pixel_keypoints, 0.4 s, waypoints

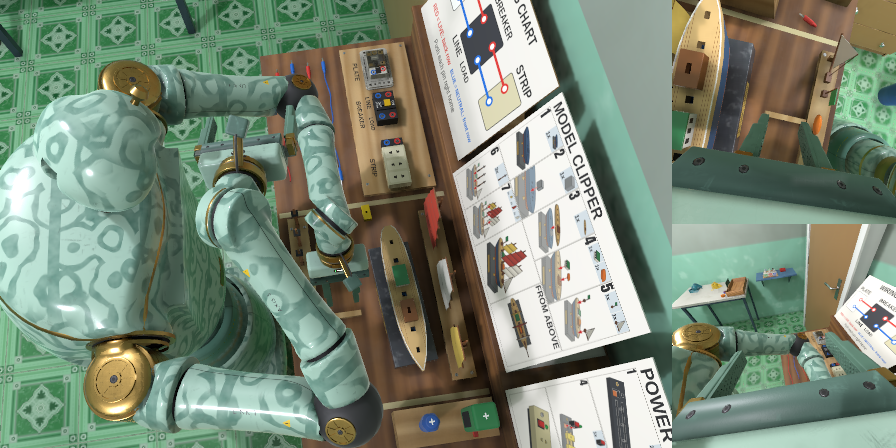R -126 -153 853, -1 -71 71, 99 -12 -11, 110. L 13 146 1146, 10 72 68, -99 16 -2, 42. Base. Camera 1225, -3 -37 -93

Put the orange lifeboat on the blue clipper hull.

R406423500373354500457336500 L463571538457637529487631529 B500500500
